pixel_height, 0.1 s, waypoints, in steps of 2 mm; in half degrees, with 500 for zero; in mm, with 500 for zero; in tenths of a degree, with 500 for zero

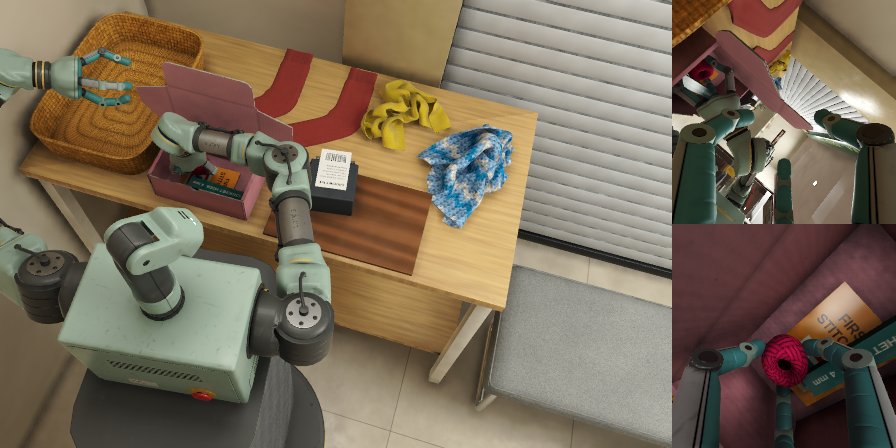R -307 1286 887, 3 94 33, -1 33 -94, 48, tips 0 -32 146, 28 16 145, -27 15 146. L -436 1044 937, 94 28 17, -6 -36 93, 77, tips 0 47 146, 40 -23 147, -40 -23 147. Base. Camera 2128, 3 87 49, 100 -4 0

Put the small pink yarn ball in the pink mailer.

R197163420500500500515t500492500i507505500m492505500 L123081542501501500501t500500500i500500500m500500500 B500499500
